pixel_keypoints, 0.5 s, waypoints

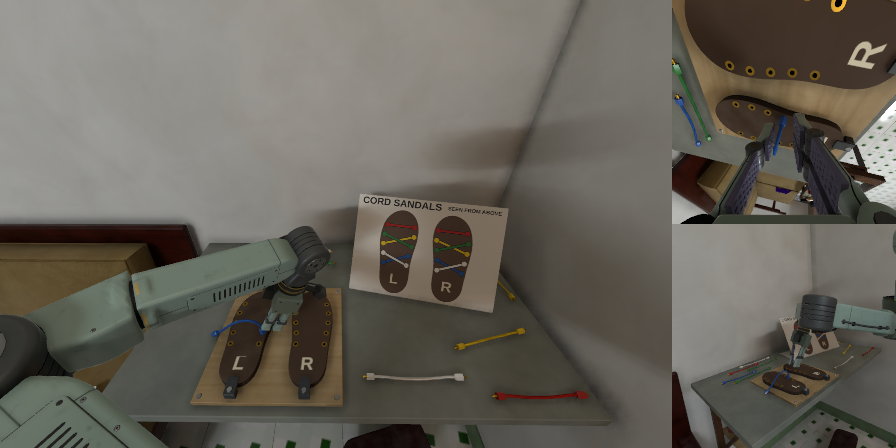R -149 224 595, -39 71 58, 13 67 -73, 23. Base. Camera 608, 0 -84 -54

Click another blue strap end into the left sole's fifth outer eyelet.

R434582454419616456430636484 B500500500
